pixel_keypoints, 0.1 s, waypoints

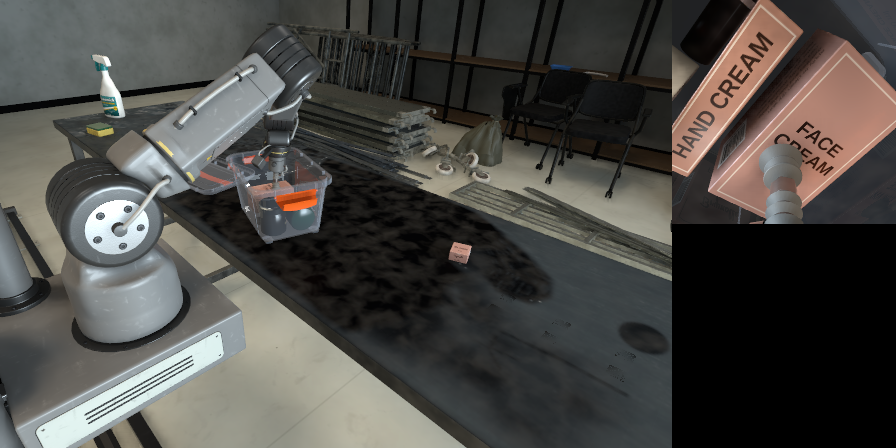R -162 -96 1099, -11 85 51, -98 -16 6, 0. Base. Camera 518, 2 -87 -48

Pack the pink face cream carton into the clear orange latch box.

R441386505442451504435449504 B500499500
